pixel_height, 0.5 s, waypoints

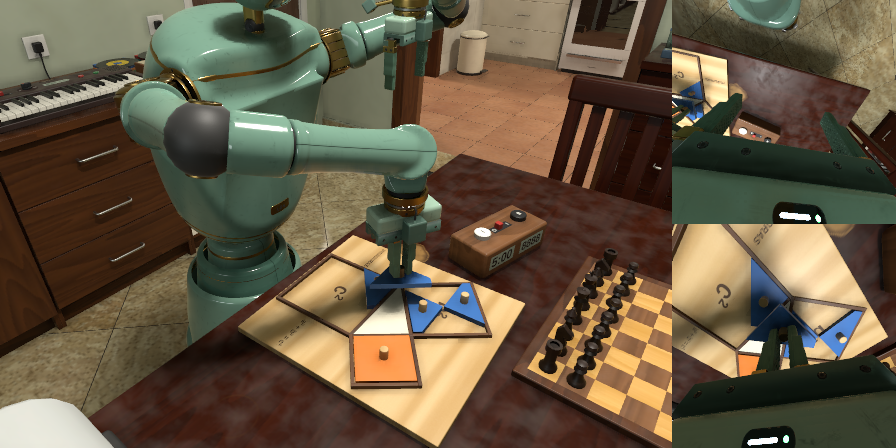R 102 505 650, 1 100 0, 93 -1 38, 12. L 141 290 1018, 0 100 0, 61 0 79, 110. Base. Camera 592, -1 54 84, 100 1 0

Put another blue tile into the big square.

R345246082501500501488 L404076302500500500500 B500500500
